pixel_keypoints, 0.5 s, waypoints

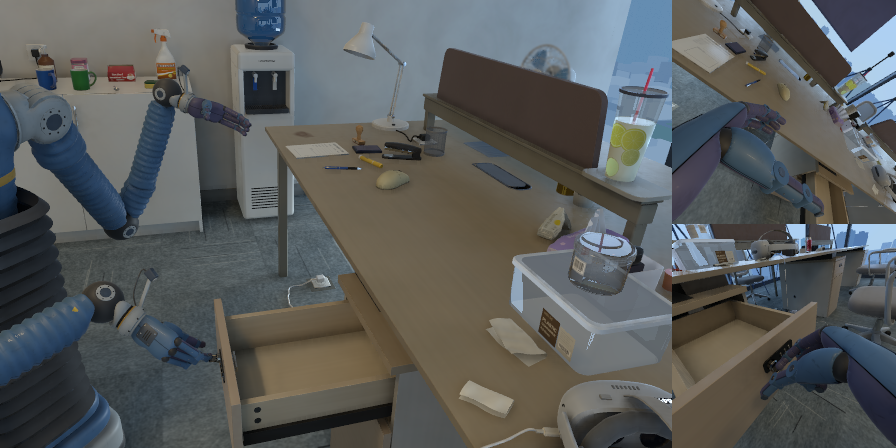R -292 277 1162, 59 44 68, 57 36 -74, 18, tips 16 17 144, 15 64 142, 6 36 80, -9 32 71. L -319 -300 1554, 58 53 -63, -72 -5 -70, 116, tips 15 27 139, 23 -111 142, 6 -111 142, -11 -111 137. Camera 1379, 4 -90 -43

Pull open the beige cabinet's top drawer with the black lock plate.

R308642460354663460359675463t499501500i499502501m500499500r500500500 L393323498399346505431356514
